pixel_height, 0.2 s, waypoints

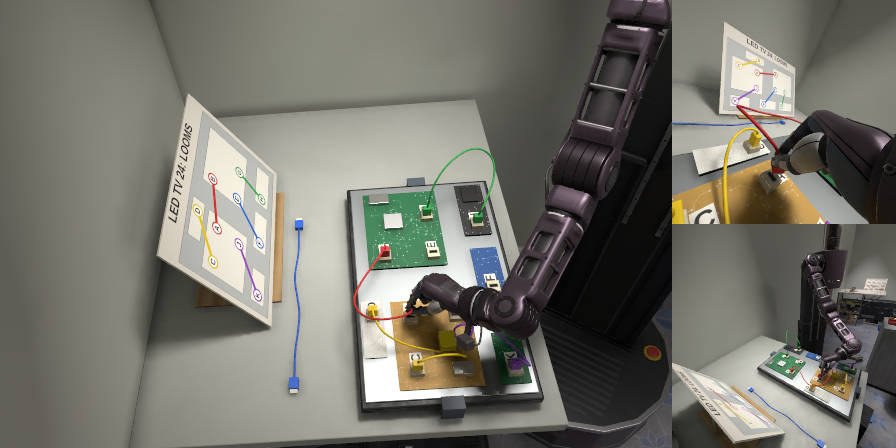R 83 937 551, -50 86 10, -52 -39 76, 0, tips 13 34 105, 14 44 106, 6 38 53, -9 36 47, -19 35 43. Base. Camera 1040, -5 78 63, 100 6 0

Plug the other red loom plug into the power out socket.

R412307103t500512496i502487495m500500500r500500500l500500499 B500500500
